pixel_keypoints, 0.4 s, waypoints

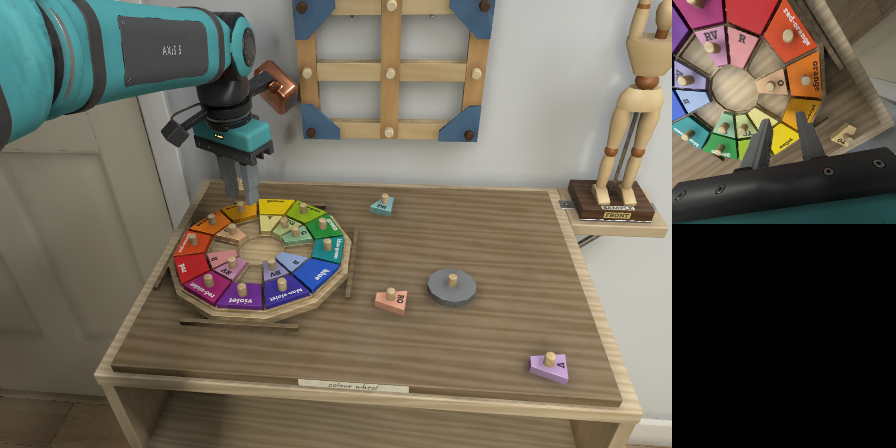R -144 -49 828, 4 80 60, -83 -31 47, 30. Camera 541, -4 -80 -60

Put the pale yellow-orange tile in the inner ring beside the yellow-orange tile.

R378337519393456508391431526
